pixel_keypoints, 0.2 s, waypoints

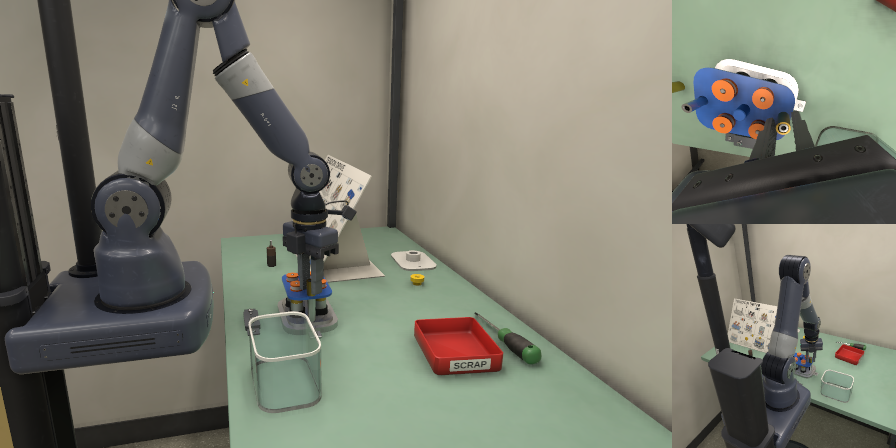R -49 120 928, 0 96 27, 70 19 -69, 24. Base. Camera 1276, 0 -96 -27

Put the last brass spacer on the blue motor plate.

R473483496467568495482576495 B500500500
